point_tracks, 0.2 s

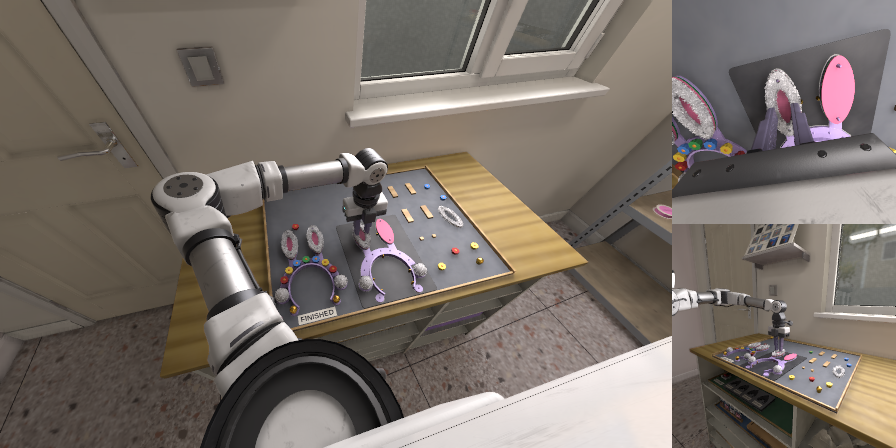R 77 17 713, 0 66 75, 97 -19 17, 20. Base. Camera 598, 0 -66 -75
0: (364.5, 199.1, 0.623)
1: (354.4, 229.9, 0.710)
2: (367.2, 227.3, 0.716)
base: (0.000, 0.000, 0.000)

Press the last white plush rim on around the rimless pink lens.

0: (370.9, 192.6, 0.612)
1: (359.8, 224.7, 0.699)
2: (372.7, 222.0, 0.706)
